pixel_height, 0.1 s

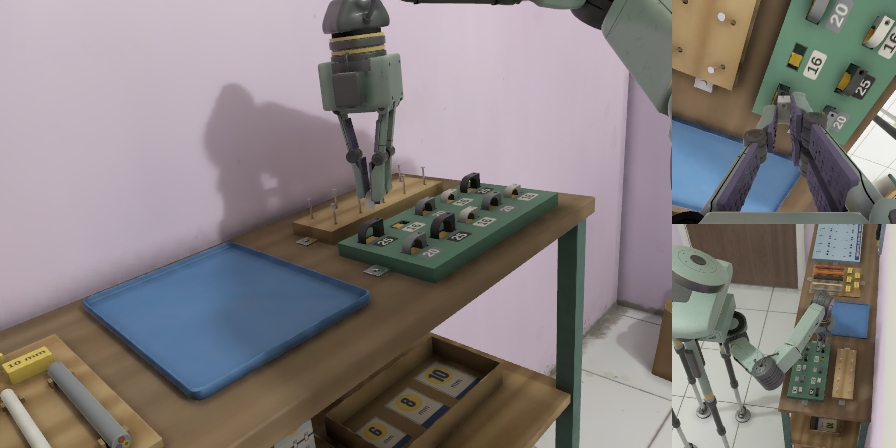R 22 178 639, -1 100 0, 91 0 -41, 12. Base. Camera 268, -4 33 94, 99 13 0

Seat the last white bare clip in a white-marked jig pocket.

R391187071500537499492 B500500500
